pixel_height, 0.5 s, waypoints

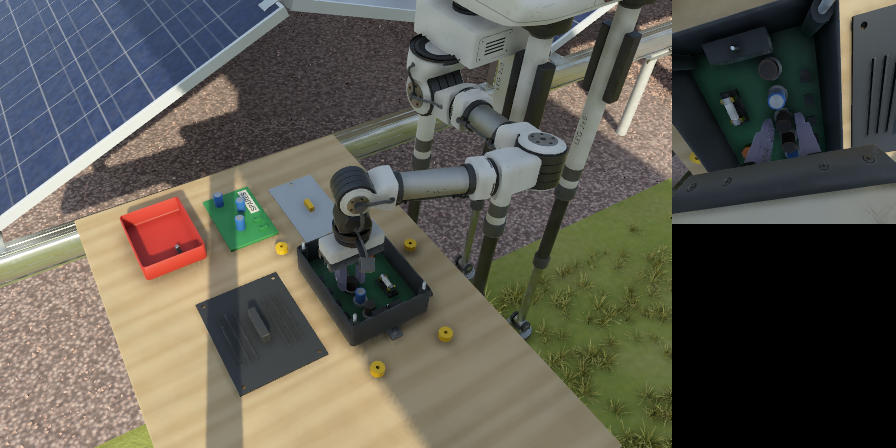R 26 873 732, 0 100 0, -87 0 -49, 30. Base. Camera 914, 0 70 71, 100 0 0

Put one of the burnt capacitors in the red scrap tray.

R350279041500500500480 B500500500
